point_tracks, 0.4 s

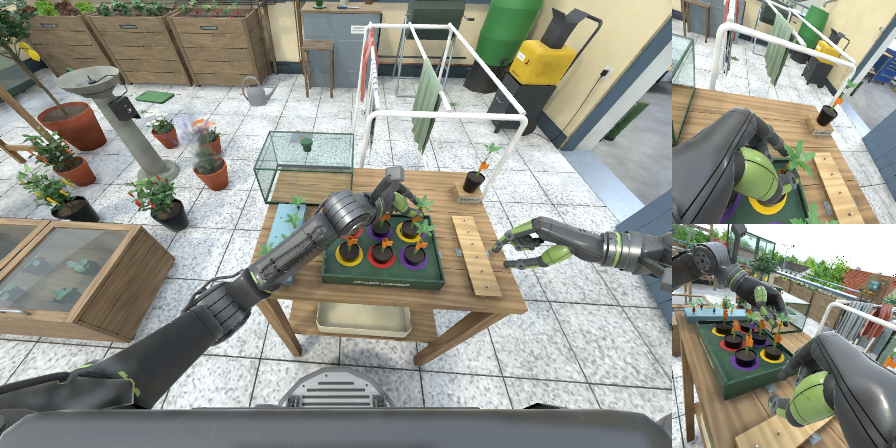R 344 64 494, -57 50 66, -53 -83 17, 10, tips 15 29 124, 15 65 125, 6 43 74, -10 40 66, -21 39 59. L 188 -39 564, 84 35 42, 1 76 -64, 10, tips 15 -29 124, 15 -65 126, 7 -43 71, -10 -41 62, -22 -40 56. Base. Head 0 52. Camera 549, 0 -62 -78
0: (575.7, 225.9, 0.415)
1: (508.7, 260.9, 0.492)
2: (499.2, 248.4, 0.497)
3: (0.015, 0.029, 0.124)
4: (0.015, 0.065, 0.125)
5: (0.006, 0.043, 0.074)
6: (-0.010, 0.040, 0.066)
7: (-0.021, 0.039, 0.059)
10: (376.2, 185.0, 0.514)
11: (417.2, 210.9, 0.554)
12: (414.4, 201.7, 0.574)
13: (0.015, -0.029, 0.124)
14: (0.015, -0.065, 0.126)
15: (0.007, -0.043, 0.071)
16: (-0.010, -0.041, 0.062)
17: (-0.022, -0.040, 0.056)
base: (0.000, 0.000, 0.000)
head: (-0.001, 0.899)

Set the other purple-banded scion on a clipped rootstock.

0: (575.8, 225.9, 0.415)
1: (508.6, 260.7, 0.492)
2: (499.4, 248.6, 0.497)
4: (0.015, 0.064, 0.125)
10: (354.5, 183.8, 0.517)
11: (396.9, 209.8, 0.557)
12: (394.7, 200.5, 0.577)
14: (0.015, -0.064, 0.125)
15: (0.006, -0.043, 0.074)
16: (-0.010, -0.041, 0.065)
17: (-0.021, -0.039, 0.060)
head: (0.000, 0.898)
